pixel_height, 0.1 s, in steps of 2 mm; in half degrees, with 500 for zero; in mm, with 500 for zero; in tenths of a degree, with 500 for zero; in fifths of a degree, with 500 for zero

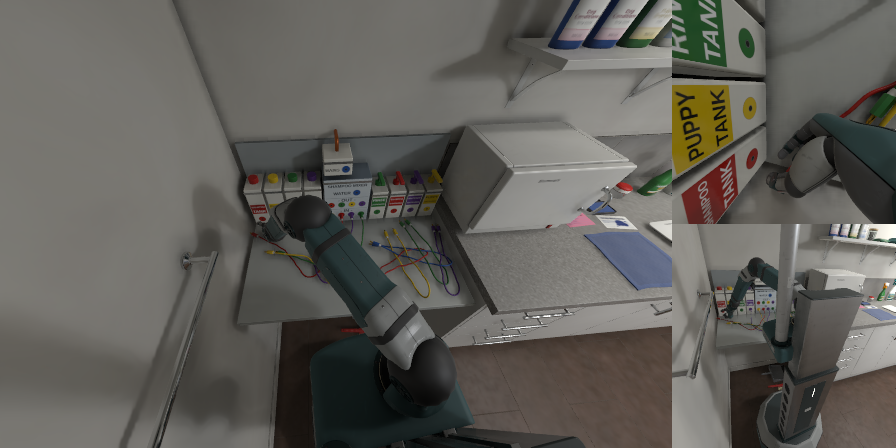R -327 760 638, -75 20 63, 26 96 2, 12, tips 15 28 124, 15 66 126, 6 44 74. Base. Head -10 49. Camera 1661, 0 76 65, 100 0 0

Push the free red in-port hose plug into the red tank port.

R262226451500500500501t500499500i499501500m500500500 B500500500 E499500
